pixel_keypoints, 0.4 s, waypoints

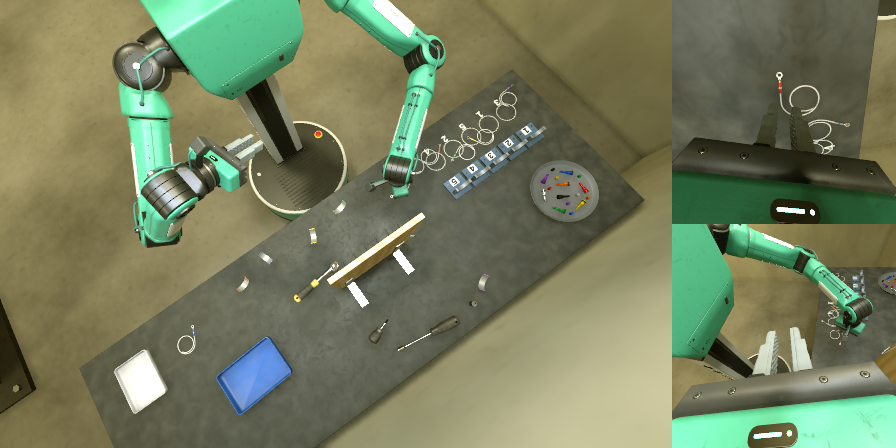R -180 -174 704, 57 -58 58, 80 57 -20, 16. L 219 -131 1144, 20 12 97, -16 -97 16, 16. Base. Camera 1183, -8 -22 -97

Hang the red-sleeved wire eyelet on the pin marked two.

R373419500411373500423386500 L551441549557445540561458537 B500500500
